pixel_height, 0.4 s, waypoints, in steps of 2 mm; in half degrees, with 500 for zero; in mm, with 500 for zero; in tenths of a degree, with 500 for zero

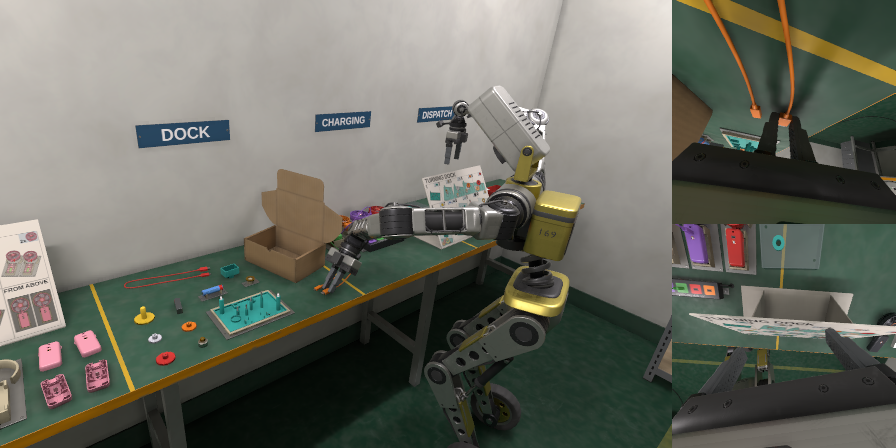R 513 397 1668, 0 100 0, 56 0 83, 110. L 13 707 1111, -43 80 -42, 69 0 -72, 16. Base. Camera 1507, 2 40 92, 100 -5 0

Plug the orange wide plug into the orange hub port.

R451158555 L350249464524472481484 B500500500
